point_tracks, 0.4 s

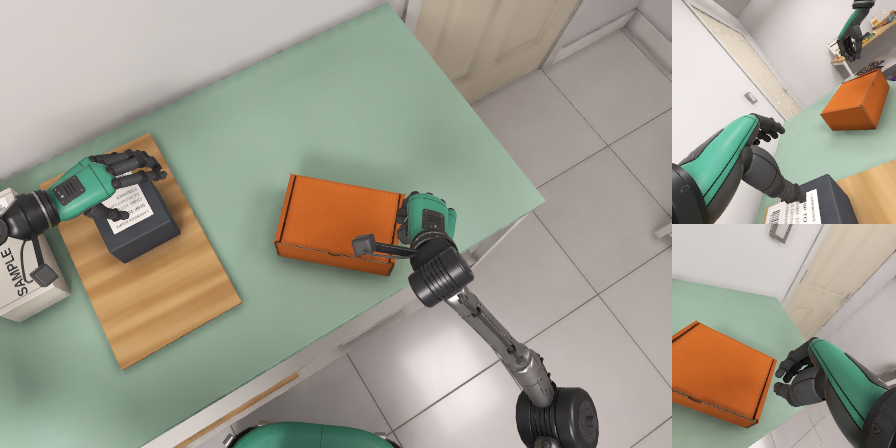R 112 3 855, -16 20 97, 25 -94 23, 5, tips 15 37 125, 21 57 125, 4 57 125, -13 57 121, -28 60 109. L -328 -50 860, 40 -1 91, -68 66 31, 90, tips 15 6 124, 21 -99 125, 4 -99 125, -12 -100 122, -27 -96 106. Base. Camera 962, 2 -35 -94
0: (426.3, 208.6, 0.739)
1: (400.8, 231.9, 0.852)
2: (404.1, 217.6, 0.858)
3: (0.015, 0.037, 0.125)
4: (0.021, 0.057, 0.125)
5: (0.004, 0.057, 0.125)
6: (-0.013, 0.057, 0.121)
7: (-0.028, 0.060, 0.109)
10: (76.6, 189.2, 0.750)
11: (120.4, 215.0, 0.876)
12: (157.5, 170.1, 0.843)
13: (0.015, 0.006, 0.124)
14: (0.021, -0.099, 0.125)
15: (0.004, -0.099, 0.125)
16: (-0.012, -0.100, 0.122)
17: (-0.027, -0.096, 0.106)
base: (0.000, 0.000, 0.000)

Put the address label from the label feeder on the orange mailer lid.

0: (420.8, 206.1, 0.739)
1: (397.4, 231.8, 0.852)
2: (400.3, 217.5, 0.858)
5: (0.004, 0.057, 0.126)
10: (7.0, 198.6, 0.776)
11: (71.8, 211.8, 0.903)
12: (93.6, 168.6, 0.848)
16: (-0.012, -0.099, 0.122)
17: (-0.028, -0.100, 0.105)
